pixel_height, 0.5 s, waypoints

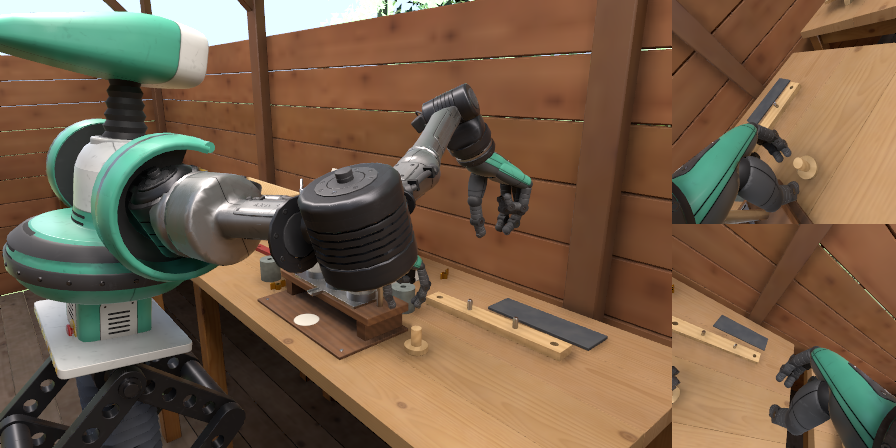R 251 242 774, 0 100 0, 91 0 41, 31, tips 15 23 124, 24 70 126, 6 70 125, -10 40 66, -22 39 60. L 126 435 906, -1 100 0, -98 -1 -22, 35, tips 15 -22 124, 24 -72 125, 6 -72 126, -10 -41 65, -22 -39 59. Base. Camera 553, -1 28 96, 100 3 0

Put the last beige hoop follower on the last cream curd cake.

R492226311t500499500i500500500m500500500r500500500l500500500 L415300113500499498499t500500500i500500500m500500500r500500499l500500499 B500500500
